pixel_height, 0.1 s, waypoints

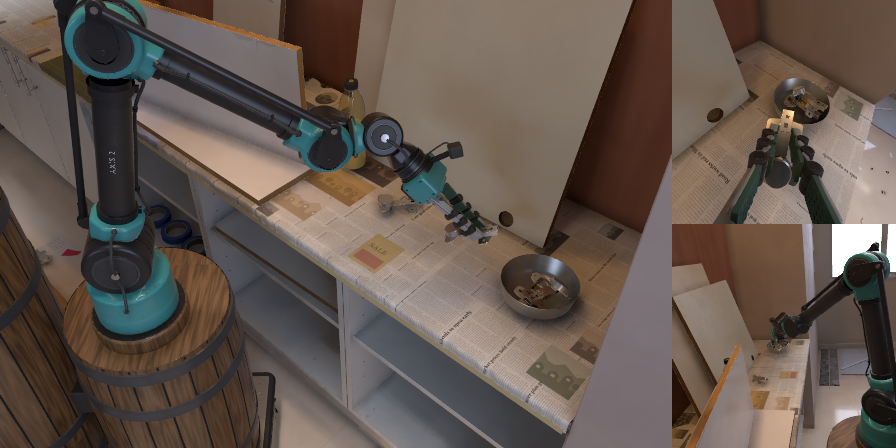R 231 832 929, 69 69 -23, -31 0 -95, 17. Camera 948, -2 66 75, 100 4 0

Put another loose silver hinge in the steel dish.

R526244104498497493483
